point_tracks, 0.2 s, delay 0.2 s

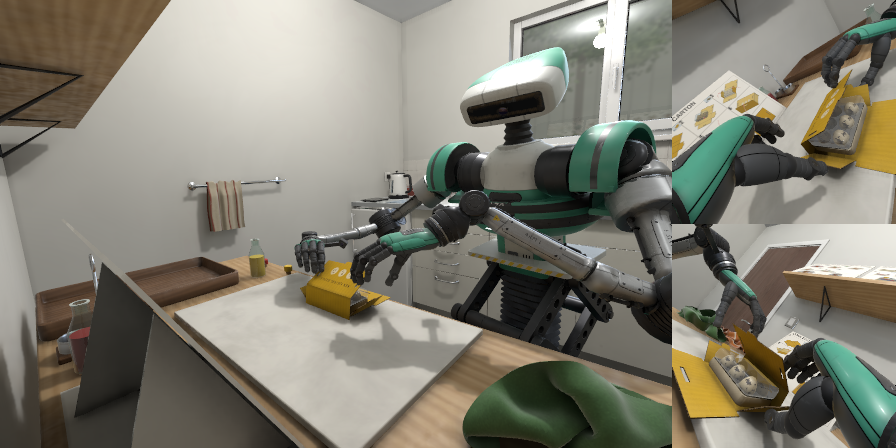R -42 127 778, 12 72 -68, 2 -69 -72, 51, tips 15 14 124, 21 80 125, 4 79 125, -12 80 122, -28 82 109. L 90 118 620, -32 93 16, 95 32 6, 62, tips 55 -23 123, 21 -102 124, 4 -99 123, -13 -94 119, -30 -87 104. Base. Camera 1162, -5 -99 -16
0: (314.6, 237.9, 0.860)
1: (318.3, 282.5, 0.803)
2: (317.8, 266.0, 0.752)
3: (0.015, 0.014, 0.124)
4: (0.021, 0.080, 0.125)
5: (0.004, 0.079, 0.125)
6: (-0.012, 0.080, 0.122)
7: (-0.028, 0.082, 0.109)
10: (402.3, 226.2, 0.601)
11: (400.2, 289.5, 0.623)
12: (360.9, 276.7, 0.618)
13: (0.055, -0.023, 0.123)
14: (0.021, -0.102, 0.124)
15: (0.004, -0.099, 0.123)
16: (-0.013, -0.094, 0.119)
17: (-0.030, -0.087, 0.104)
base: (0.000, 0.000, 0.000)

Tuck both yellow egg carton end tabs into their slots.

0: (314.6, 237.9, 0.860)
1: (318.3, 282.4, 0.803)
2: (317.8, 266.2, 0.753)
4: (0.021, 0.079, 0.126)
10: (402.3, 226.2, 0.601)
11: (408.2, 292.0, 0.623)
12: (352.8, 274.1, 0.616)
13: (0.017, 0.013, 0.124)
14: (0.021, -0.106, 0.125)
15: (0.004, -0.106, 0.126)
16: (-0.012, -0.107, 0.122)
17: (-0.027, -0.103, 0.103)
